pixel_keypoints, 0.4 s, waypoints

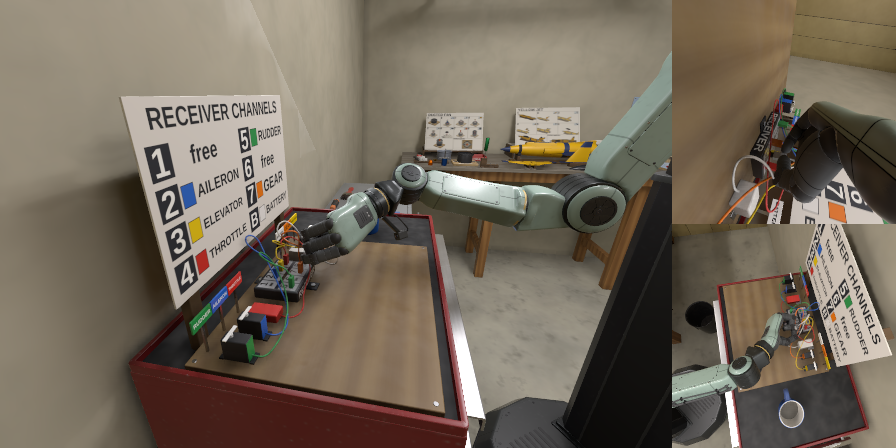R -64 59 625, -86 38 34, -22 32 -92, 0, tips 22 42 129, 24 68 132, 8 52 81, -13 50 72. Camera 345, -2 -92 -38

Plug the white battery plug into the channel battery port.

R518512505468542503465547502t501512495i502489494m500501498r500500499
